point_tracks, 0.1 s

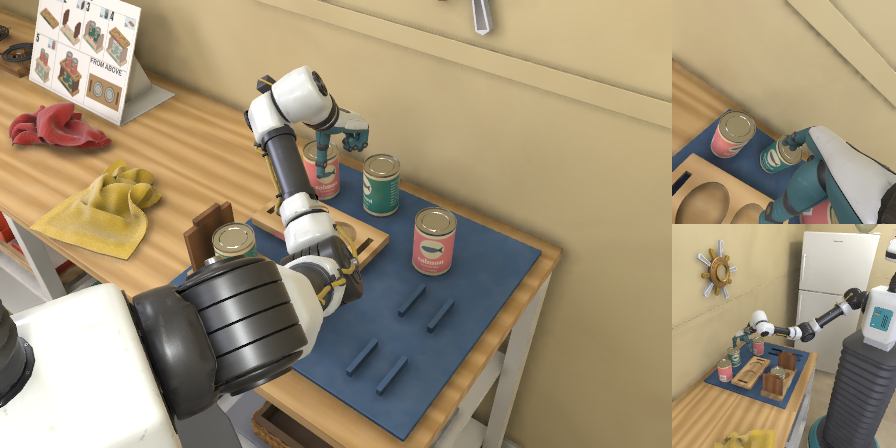R 5 -127 1194, 3 73 68, 62 -55 56, 94, tips 15 -8 124, 24 101 126, 6 102 126, -10 40 66, -22 39 60. Base. Camera 894, -3 -74 -68
0: (335.8, 102.1, 1.112)
1: (318.7, 171.4, 1.162)
2: (356.0, 142.3, 1.226)
3: (0.015, -0.008, 0.124)
4: (0.024, 0.101, 0.126)
5: (0.006, 0.102, 0.126)
6: (-0.010, 0.040, 0.066)
7: (-0.022, 0.039, 0.060)
base: (0.000, 0.000, 0.000)

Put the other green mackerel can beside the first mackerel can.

0: (336.2, 102.6, 1.119)
1: (319.1, 171.5, 1.167)
2: (356.1, 142.7, 1.232)
3: (0.015, -0.008, 0.125)
base: (-0.001, 0.000, 0.000)
